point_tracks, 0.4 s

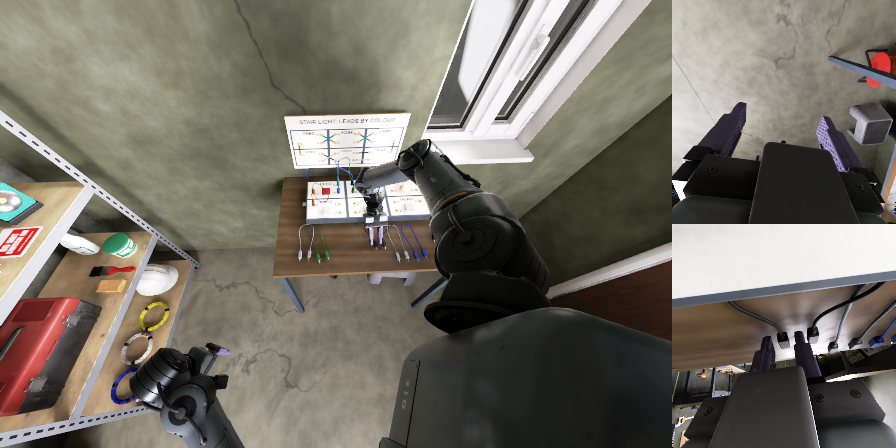R 170 72 963, 8 93 37, 99 -12 7, 28. L -332 396 599, 0 54 84, 36 -78 50, 94. Base. Head -69 57. Camera 1669, 0 -54 -84
0: (373.9, 213.5, 0.919)
1: (369.1, 240.5, 0.961)
2: (379.9, 239.1, 0.965)
10: (185.7, 371.8, 0.498)
11: (223.9, 348.3, 0.628)
12: (196.4, 396.0, 0.570)
base: (0.000, 0.000, 0.000)
head: (-1.200, 0.998)

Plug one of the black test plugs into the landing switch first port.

0: (373.8, 214.0, 0.920)
1: (372.1, 240.6, 0.963)
2: (376.7, 240.0, 0.965)
10: (185.6, 371.8, 0.498)
11: (223.8, 348.3, 0.628)
12: (196.4, 396.0, 0.570)
head: (-1.199, 0.999)
